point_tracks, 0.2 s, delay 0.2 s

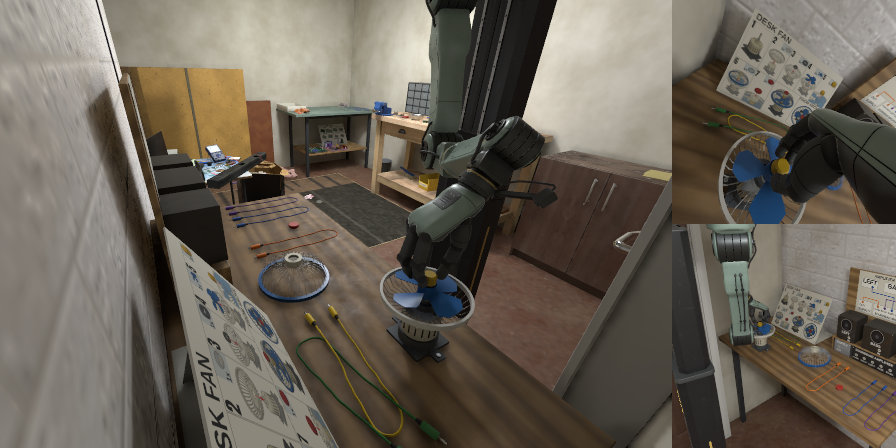R 177 92 565, -2 89 46, -96 11 -25, 25, tips 19 34 148, 31 79 150, 8 78 149, -13 52 68. Camera 1301, 3 -89 -46
0: (442.0, 214.4, 0.510)
1: (440.7, 270.7, 0.571)
2: (419.2, 274.3, 0.559)
3: (0.019, 0.034, 0.148)
4: (0.031, 0.079, 0.150)
5: (0.008, 0.078, 0.149)
6: (-0.013, 0.052, 0.068)

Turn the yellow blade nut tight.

0: (441.2, 214.0, 0.511)
1: (434.6, 266.7, 0.582)
2: (424.1, 277.4, 0.552)
3: (0.019, 0.035, 0.148)
